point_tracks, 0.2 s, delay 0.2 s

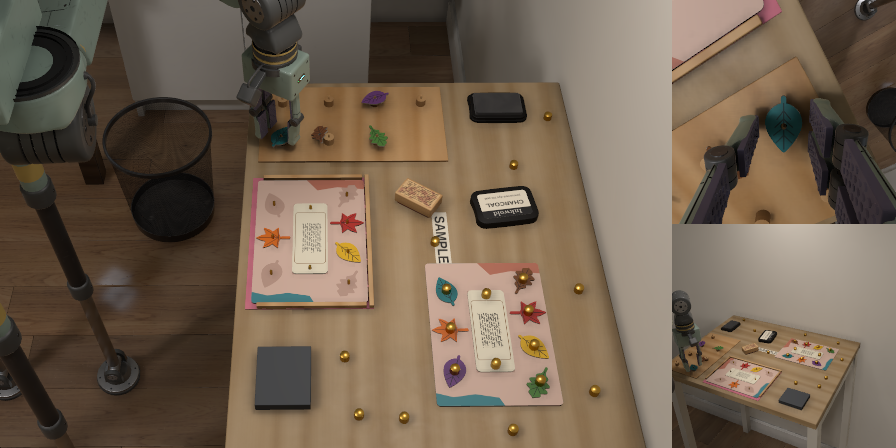R -87 -149 1358, -1 62 79, -87 -40 30, 38. Base. Camera 1016, 0 -61 -79
0: (275.1, 67.3, 1.264)
1: (294.6, 133.0, 1.349)
2: (262.8, 119.3, 1.367)
base: (0.000, 0.000, 0.000)

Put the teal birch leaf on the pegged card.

0: (275.4, 71.5, 1.270)
1: (294.9, 136.6, 1.355)
2: (263.2, 123.0, 1.373)
